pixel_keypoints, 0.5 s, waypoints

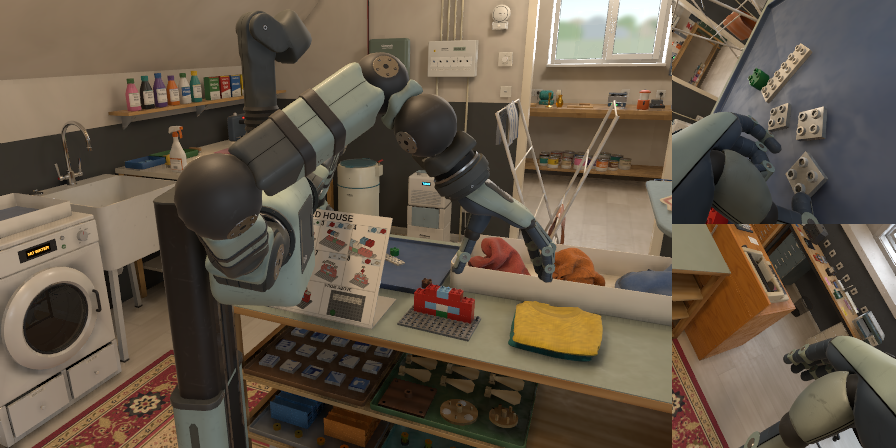R 202 54 650, 2 95 31, 99 2 -12, 81, tips 13 -10 103, 18 89 104, 3 90 105, -11 90 102. L 50 126 1777, 1 95 31, -79 20 -58, 29, tips 13 -11 91, 13 -68 91, 5 -37 62, -8 -34 56. Base. Camera 701, -2 -95 -31

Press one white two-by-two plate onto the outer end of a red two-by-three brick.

R669421500620561500703565500 L513513504507565502520559505t500500500i500500500m500501500r500500500 B500500500
